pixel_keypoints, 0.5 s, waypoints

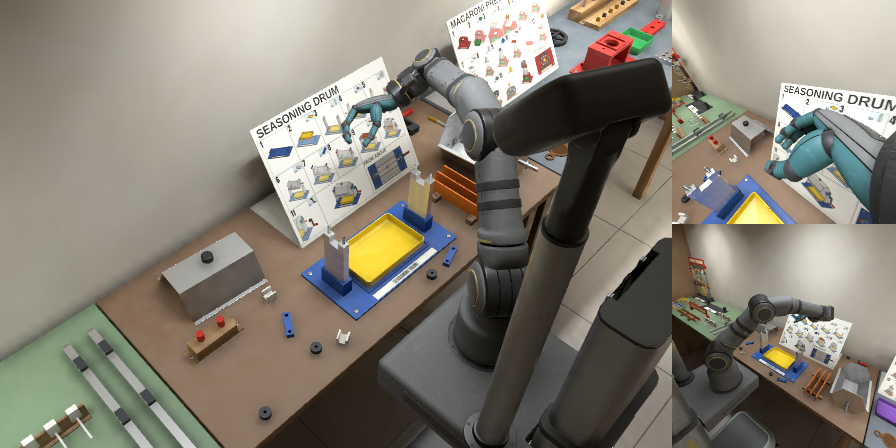R 46 -179 1357, -30 95 -9, -89 -24 39, 26, tips 13 20 104, 20 58 105, 5 59 105. Base. Camera 1116, -1 -69 -72

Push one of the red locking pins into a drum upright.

R431344422445433444420434438t500499500i500501500m500500500 B500500500
